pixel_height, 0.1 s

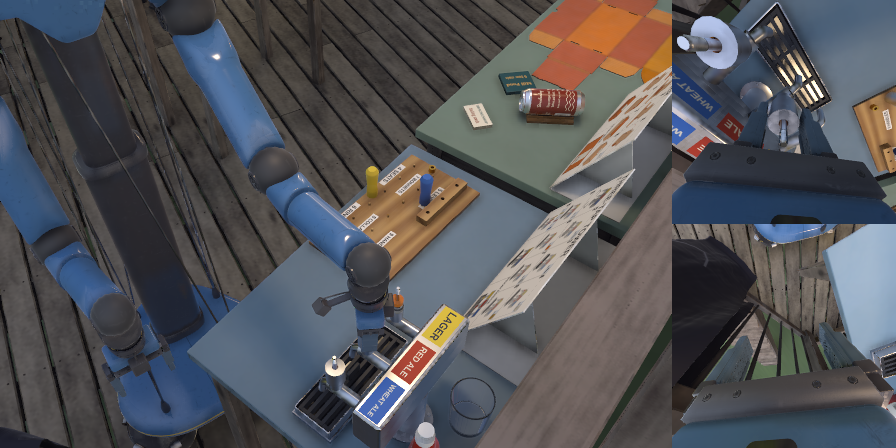R -425 1191 637, 0 100 0, 84 0 54, 94. L 23 1111 674, 0 100 0, -7 0 100, 44. Base. Camera 1341, -3 76 65, 100 4 0

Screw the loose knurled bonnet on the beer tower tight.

R144374150 L367333230500467500460 B500500500
